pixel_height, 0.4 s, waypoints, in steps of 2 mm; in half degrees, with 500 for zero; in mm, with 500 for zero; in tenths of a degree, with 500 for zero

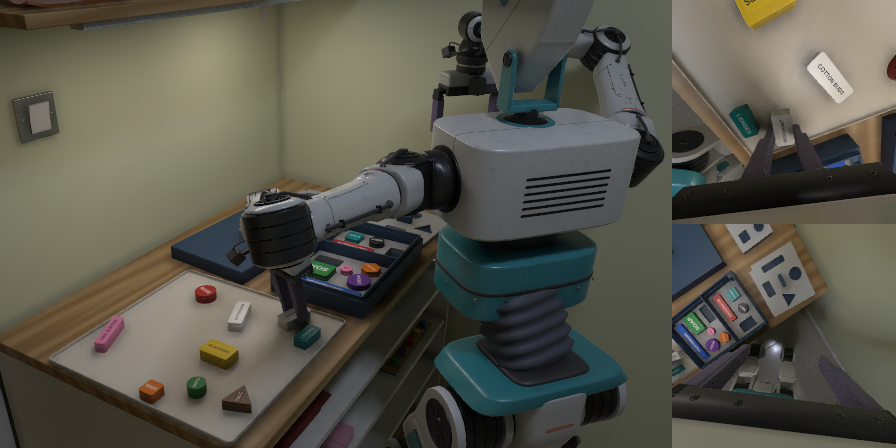R 302 429 1369, 0 100 0, 94 0 33, 128. L -68 690 1055, 18 97 18, -71 0 71, 33. Base. Camera 1523, 1 42 91, 100 -2 0

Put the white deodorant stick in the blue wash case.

L295300427500502500494 B500500500
